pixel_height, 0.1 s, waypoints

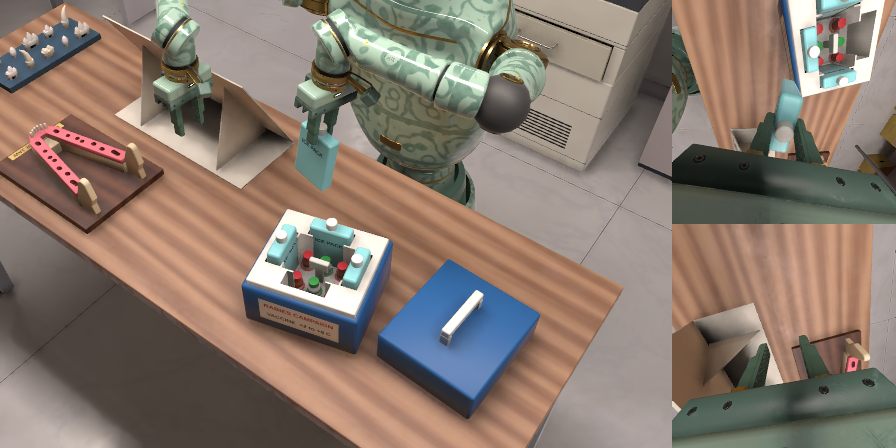R -295 998 1141, -3 100 -4, -64 -4 -77, 42. L -28 929 1034, -15 99 -3, -72 -14 -68, 28. Base. Camera 1215, 0 75 66, 100 0 0

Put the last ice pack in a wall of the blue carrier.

R188122217 L312163296500478500490 B500500500
